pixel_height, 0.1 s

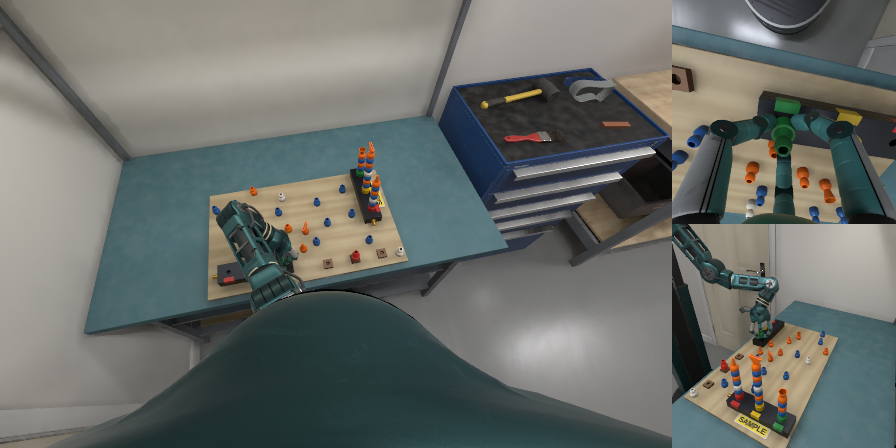R -173 809 353, 0 100 0, -99 0 12, 21, tips 0 -19 152, 16 9 152, -16 9 152. Base. Camera 869, 0 86 51, 100 0 0

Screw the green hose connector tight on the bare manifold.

R279259061500499500485t500511495i487492493m513492493
